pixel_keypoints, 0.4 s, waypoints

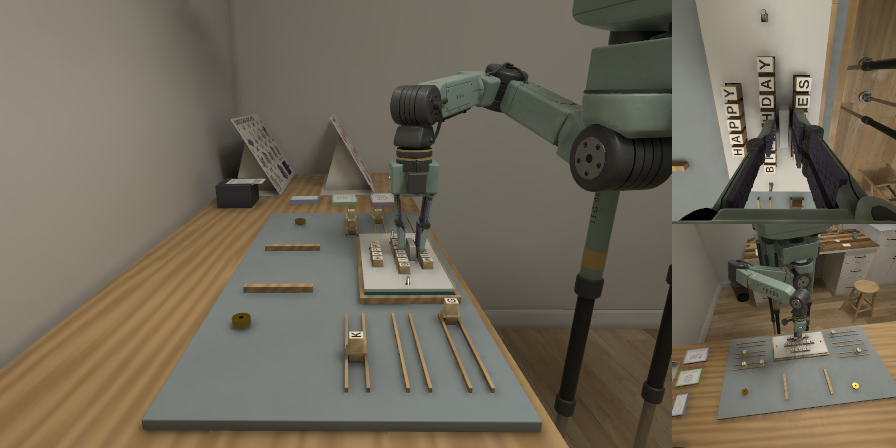R 143 29 798, 2 96 30, 100 -1 -3, 22. Base. Camera 340, -2 -95 -30

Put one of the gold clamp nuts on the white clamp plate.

R571413507557507504578504510 B499500500
